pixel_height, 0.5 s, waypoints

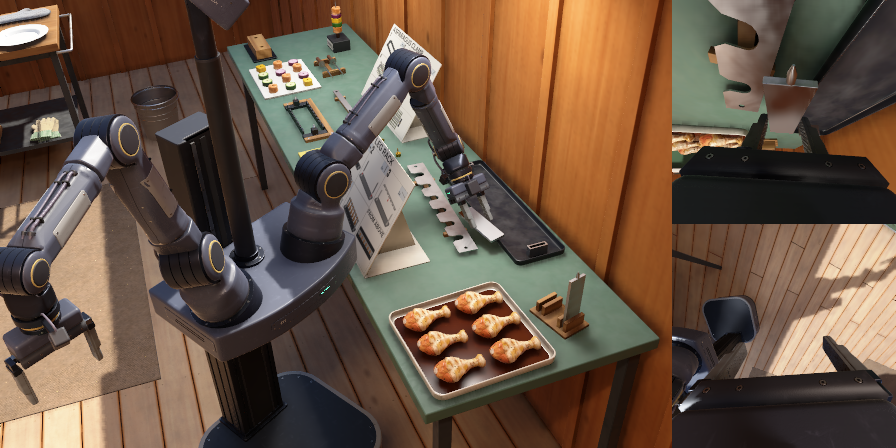R -518 849 782, 0 100 0, -68 0 -73, 110. L 313 1186 1581, 34 78 -52, 88 -7 48, 45. Base. Camera 1247, -5 59 80, 100 8 0

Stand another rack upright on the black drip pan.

R064373398500500500500 L472183104559507531490 B500500500
